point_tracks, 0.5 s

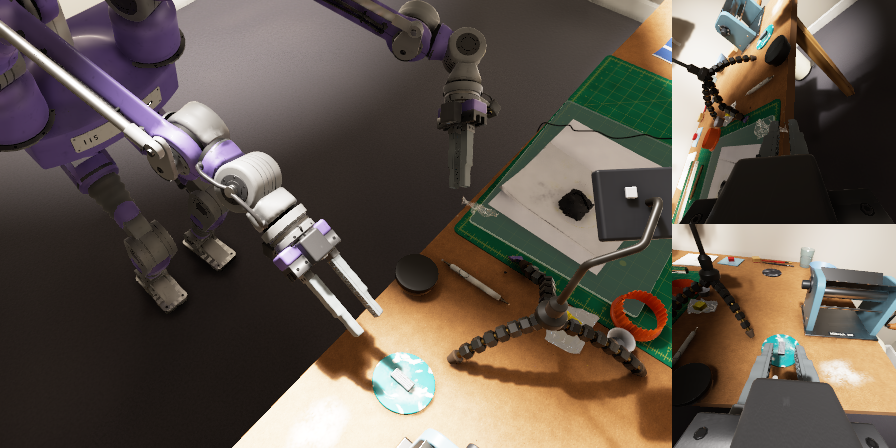R 37 126 727, 65 76 2, -69 59 -43, 28. L 218 -76 959, -6 99 -12, -64 6 77, 11. Camera 762, 0 -59 -81
0: (304.9, 248.4, 0.725)
1: (374.5, 305.1, 0.737)
2: (350.9, 328.8, 0.716)
10: (460.6, 114.3, 0.974)
11: (451.4, 181.0, 0.971)
12: (465.9, 178.9, 0.947)

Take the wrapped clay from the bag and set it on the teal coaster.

0: (304.9, 248.5, 0.725)
1: (374.5, 305.2, 0.737)
2: (350.8, 328.9, 0.716)
10: (462.6, 80.9, 0.972)
11: (453.3, 147.6, 0.970)
12: (467.8, 144.6, 0.945)
